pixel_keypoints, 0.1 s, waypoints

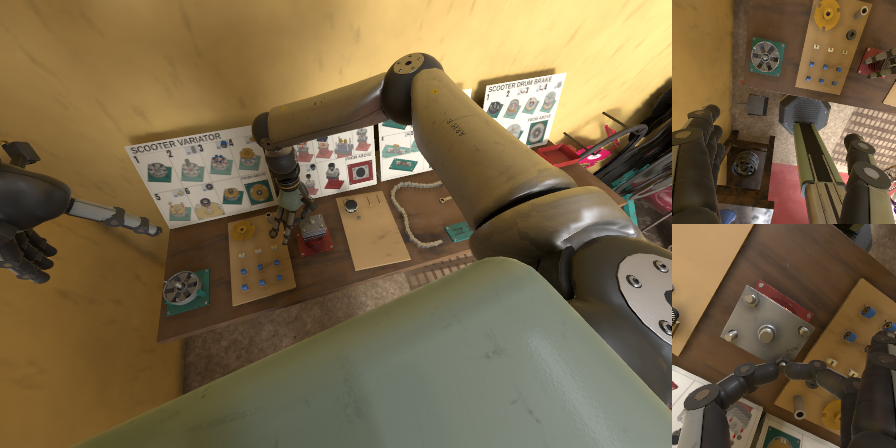R -112 -14 727, 8 62 78, -61 65 -46, 5, tips 0 -14 129, 23 94 137, 0 8 129, -23 97 134. L -370 32 351, 0 55 84, 92 -33 21, 126, tips 0 76 145, 23 -74 147, 0 -74 147, -23 -74 147. Base. Head -23 57. Camera 734, 0 -54 -84

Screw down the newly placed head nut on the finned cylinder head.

R456451500467491494462494505t500505497i500497502m500494497r500494504 L167454499313506500206555500 B500500500 E505499
